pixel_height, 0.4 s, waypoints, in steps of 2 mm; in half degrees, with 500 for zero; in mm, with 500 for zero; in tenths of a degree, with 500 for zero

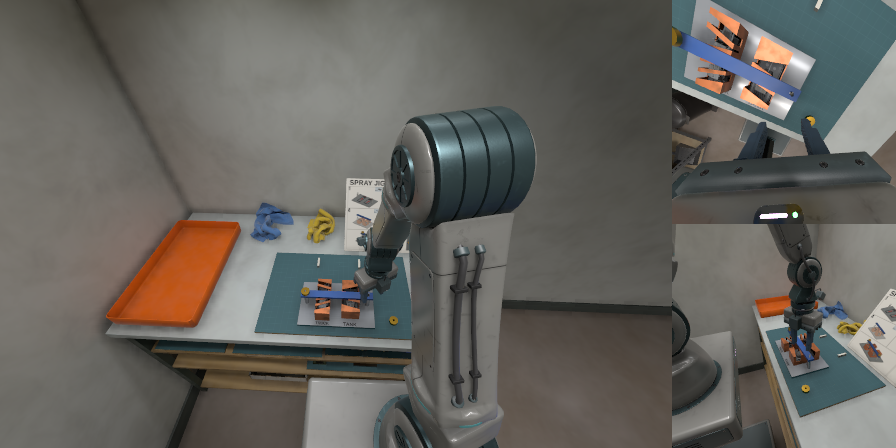R 106 642 383, 0 100 0, 88 0 47, 48. Base. Camera 1594, 0 69 73, 100 0 0

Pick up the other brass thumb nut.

R390299470500410500500 B500500500
